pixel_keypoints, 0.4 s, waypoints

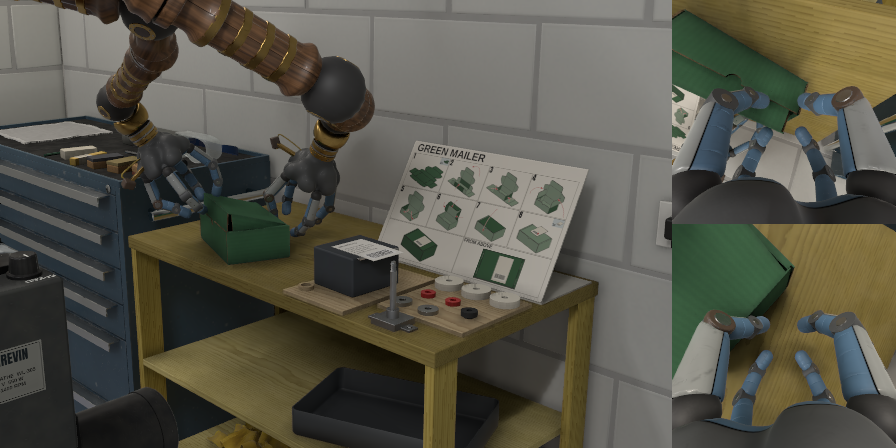R -100 -11 2022, -38 78 50, 88 14 45, 61, tips 0 -41 179, 40 0 179, 0 39 179, -39 0 179. L -303 -53 1986, 56 73 40, -81 57 11, 60, tips 0 40 179, 41 -1 180, 0 -40 178, -40 0 179. Base. Camera 573, 0 -96 -27

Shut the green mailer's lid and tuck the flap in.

R475428500440487501470495499t500501500i500500500m500500500r500500500 L329417501348492500375465502i499501499m500502500r500500500 B500500500
